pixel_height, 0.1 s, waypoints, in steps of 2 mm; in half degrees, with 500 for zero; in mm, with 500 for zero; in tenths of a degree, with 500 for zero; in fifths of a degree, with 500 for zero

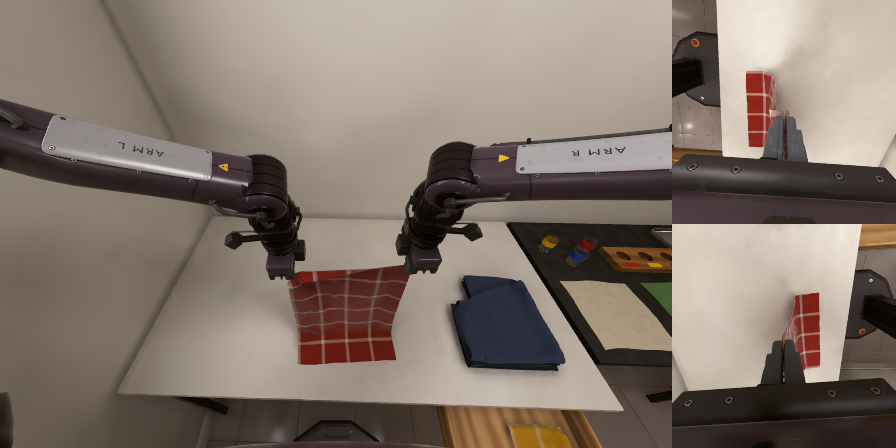R 171 478 317, 0 100 6, 2 6 -100, 2. L -110 492 313, -1 100 6, -2 -6 100, 2. Base. Head 0 46. Camera 1646, 0 72 69, 100 0 0

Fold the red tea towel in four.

R402263568504499500501 L291269561503499500501 B500500500 E500505
